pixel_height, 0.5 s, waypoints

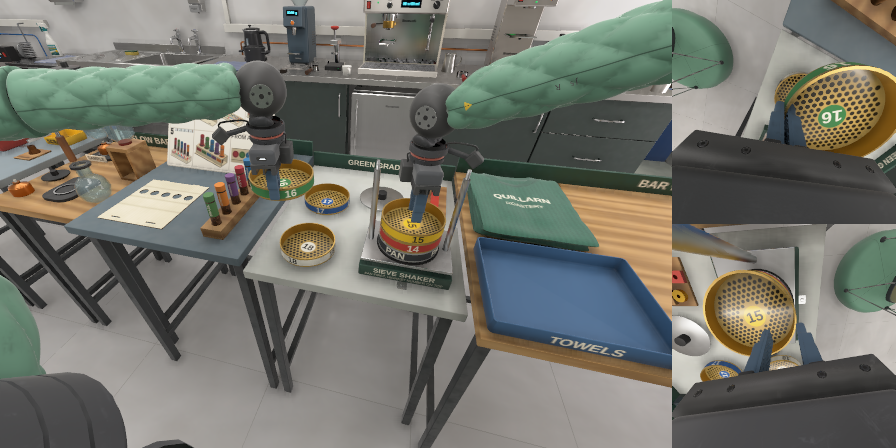R 171 364 515, 0 100 0, -8 0 -100, 34. L -131 335 541, -1 100 1, 5 -1 100, 3. Camera 553, 0 61 79, 100 0 0

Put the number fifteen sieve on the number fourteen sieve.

R424181190501416500500 L319216216500525500497
